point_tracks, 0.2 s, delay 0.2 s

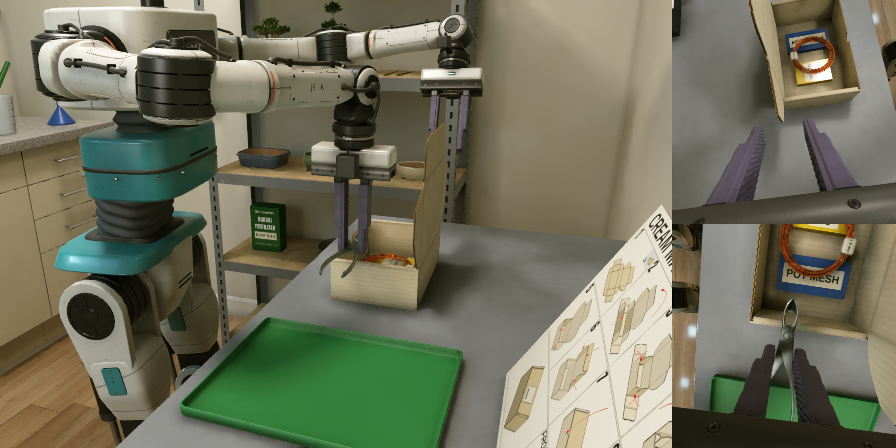R 28 33 941, 0 95 32, 95 10 -30, 22. L 234 -167 1194, -12 98 -16, -95 -6 31, 45. Base. Camera 454, -1 -95 -32
0: (352.8, 172.9, 0.902)
1: (339.8, 241.5, 0.947)
2: (364.0, 244.4, 0.934)
10: (450.1, 91.1, 1.213)
11: (430.0, 144.2, 1.204)
12: (461.1, 144.8, 1.184)
base: (0.000, 0.000, 0.000)

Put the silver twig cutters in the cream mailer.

0: (372.1, 160.3, 0.992)
1: (365.6, 224.1, 1.034)
2: (376.2, 225.2, 1.028)
10: (450.0, 91.5, 1.214)
11: (429.9, 144.5, 1.205)
12: (461.0, 145.2, 1.185)
